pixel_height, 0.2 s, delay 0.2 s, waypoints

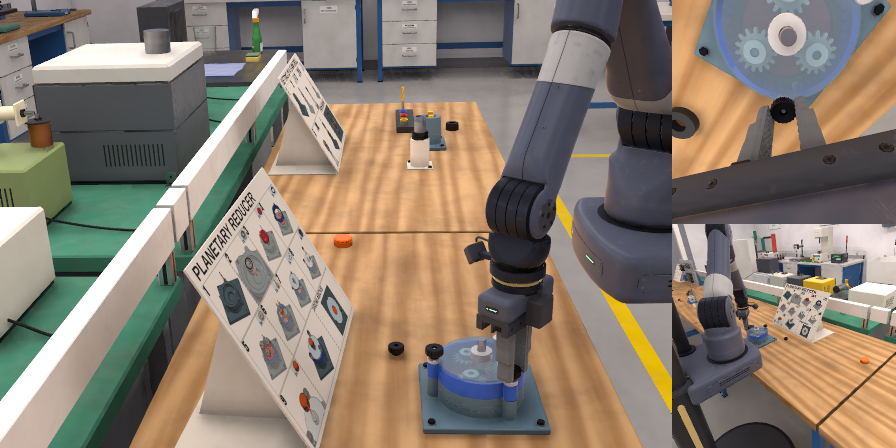R 218 565 923, 1 100 0, 69 0 73, 25. Base. Camera 655, -1 36 93, 100 3 0

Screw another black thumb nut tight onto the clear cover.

R510366090500602500489 B500499500
